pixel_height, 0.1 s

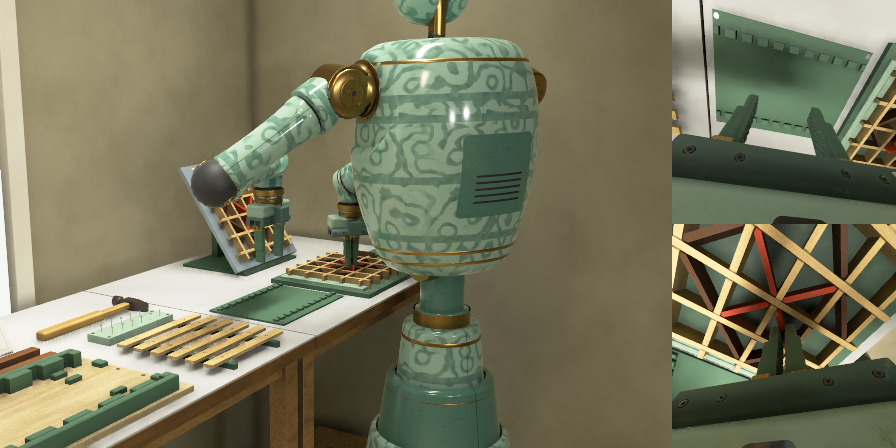R 39 524 2128, 0 100 1, 97 0 25, 5. L -150 456 1931, 0 100 0, 50 0 87, 60. Base. Camera 569, 0 20 98, 100 0 0

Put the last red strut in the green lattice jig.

R350266034500500500495 L269253113500500500500 B500500500
